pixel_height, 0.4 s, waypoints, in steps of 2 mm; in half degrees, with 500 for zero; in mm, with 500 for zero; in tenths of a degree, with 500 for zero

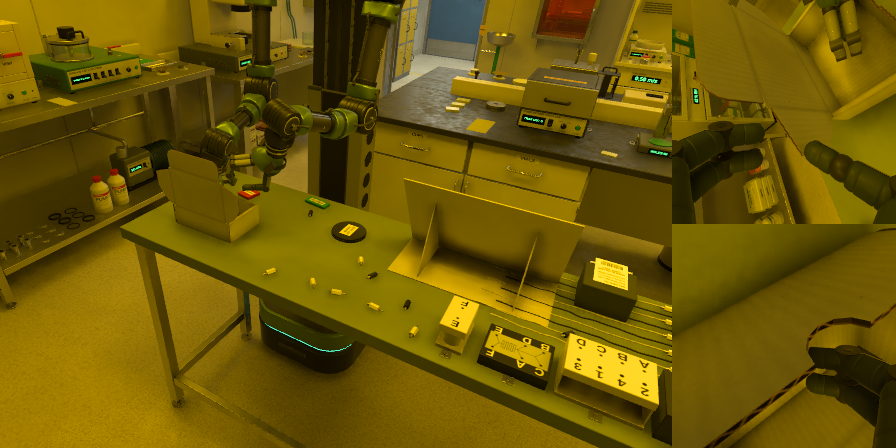R -347 745 1229, 17 84 -52, 65 -49 -58, 30, tips 0 -23 127, 12 24 131, -12 24 130. L -248 558 1100, -77 64 -1, 61 74 29, 31, tips 0 25 129, 12 -23 131, -12 -24 130. Base. Camera 1608, 2 52 85, 100 -4 0

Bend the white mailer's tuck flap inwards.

R217220424500500498526t500472507i500499499m500499500 L220182526520482514501t500500500i500500500m500500500 B500500500
